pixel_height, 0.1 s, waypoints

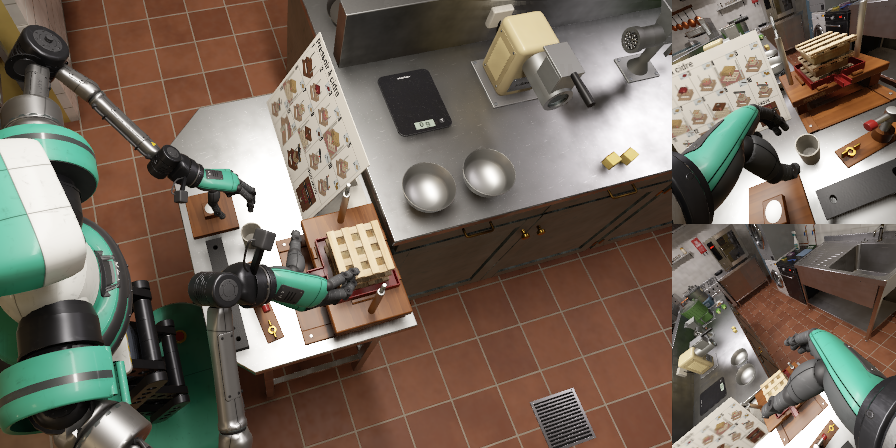R 59 888 352, 34 56 76, 84 18 -51, 96, tips 15 -12 123, 21 106 124, 4 106 125, -13 107 122, -28 104 102. L -137 1294 627, 25 93 -28, -94 15 -31, 56, tips 15 -12 124, 24 -82 126, 6 -82 125, -10 -40 66, -21 -39 60. Base. Camera 1424, 8 90 42, 100 -9 0

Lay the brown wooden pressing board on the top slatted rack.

R323255534500500500500 L213203085507500517501t500500500i500500500m500501500r500500499l500500500 B500500500
